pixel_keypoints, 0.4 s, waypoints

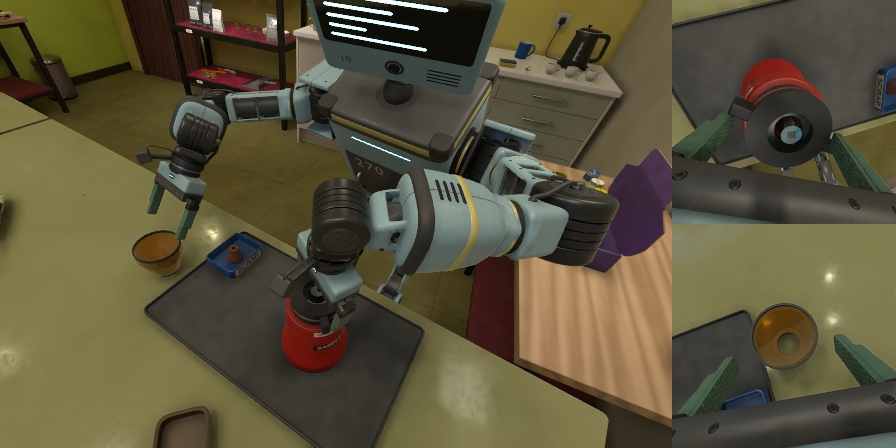R -382 -7 708, -43 88 20, -77 -47 44, 110. L -28 120 538, -16 62 77, -51 -72 47, 110. Base. Camera 633, 7 -74 -67

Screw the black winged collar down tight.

R348422500 L483541531460564522500653502 B500500500
